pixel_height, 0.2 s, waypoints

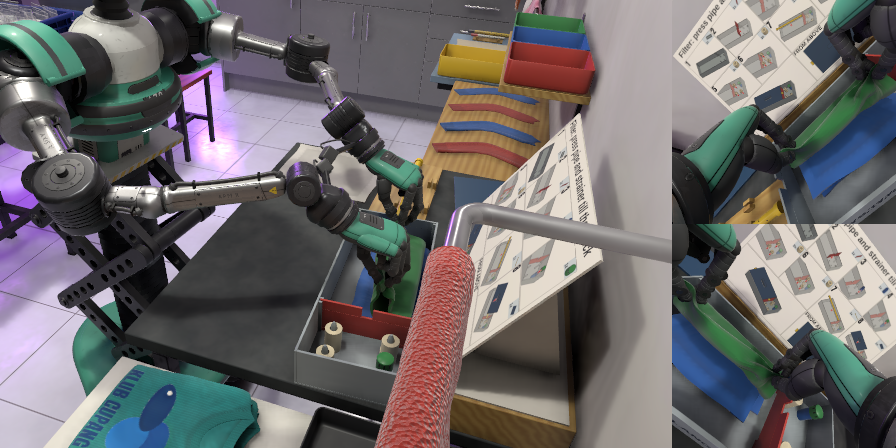R 112 560 667, 20 98 -5, 98 -21 -5, 2, tips 16 29 125, 23 47 125, 5 46 125, -11 43 56, -22 42 51. L 153 558 833, 20 98 -6, -86 21 46, 1, tips 15 -32 125, 25 -46 124, 8 -49 127, -10 -43 56, -22 -42 51. Base. Camera 664, 3 57 82, 100 -4 0

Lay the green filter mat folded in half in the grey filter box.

R382278097501500504498t500519494i497492497m500493496r500500500l501499501 L398221099501500504499t502479493i496507497m497510494r500500500l500500500 B500500500
